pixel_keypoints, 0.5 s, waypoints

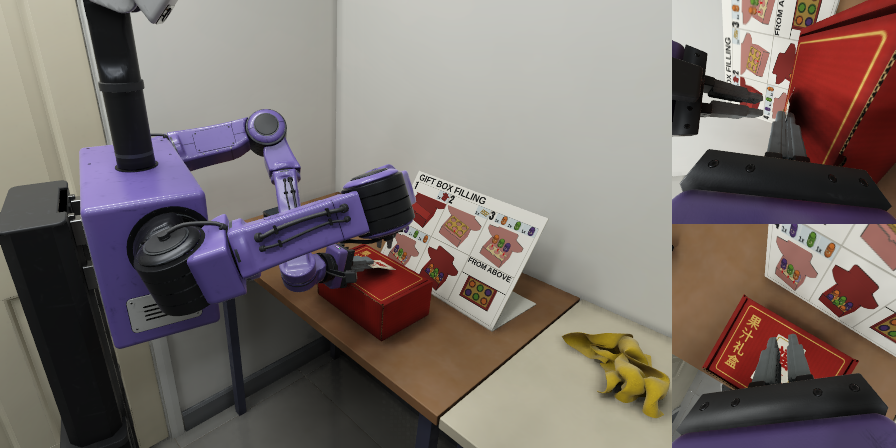R 124 44 1160, 10 62 78, 98 7 -18, 15. L 75 96 1134, 75 -3 66, -21 94 27, 0. Base. Camera 1565, 1 -90 -43

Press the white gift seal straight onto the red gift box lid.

R545508519540548517553550518 L490571502526569501527562503 B500500500
